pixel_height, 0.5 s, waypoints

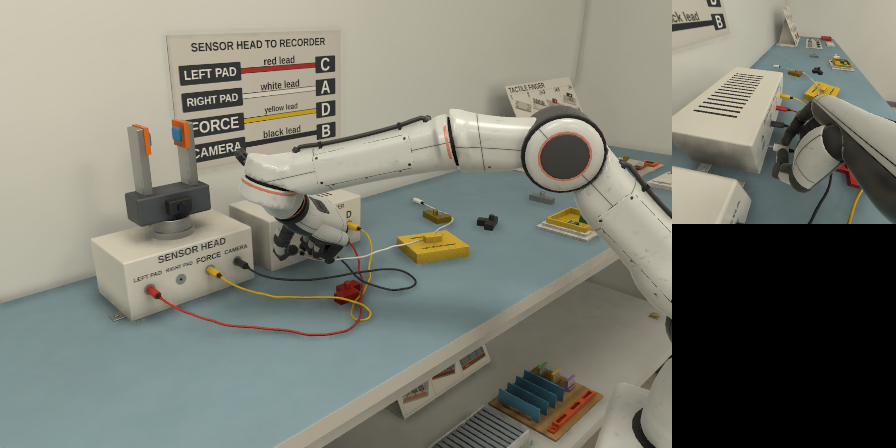R -77 445 1033, -29 86 43, 82 -1 57, 0, tips 25 51 155, 26 79 156, 9 64 91, -14 60 81, -31 58 73. Base. Camera 488, 0 35 94, 100 1 0

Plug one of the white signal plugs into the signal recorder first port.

R295252042500500500500t500503499i501496498m500500500r500500500l501500500 B500499500
